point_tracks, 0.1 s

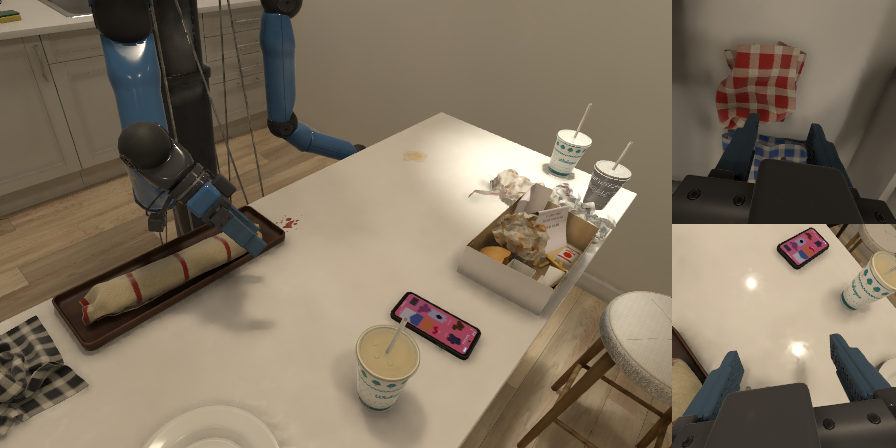R -145 24 752, 67 64 38, 29 24 -93, 94. L 51 -70 1699, -14 81 57, -75 -46 48, 52. Base. Camera 1560, 9 -77 -63
0: (196.7, 190.2, 0.706)
1: (247.8, 228.6, 0.804)
2: (255.3, 246.4, 0.699)
10: (352.9, 178.5, 1.630)
11: (341.1, 201.0, 1.716)
12: (355.1, 209.2, 1.681)
base: (0.000, 0.000, 0.000)

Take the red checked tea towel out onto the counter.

0: (196.7, 190.3, 0.706)
1: (247.7, 228.6, 0.804)
2: (255.3, 246.4, 0.699)
10: (351.6, 180.0, 1.631)
11: (341.1, 203.1, 1.714)
12: (353.1, 210.1, 1.685)
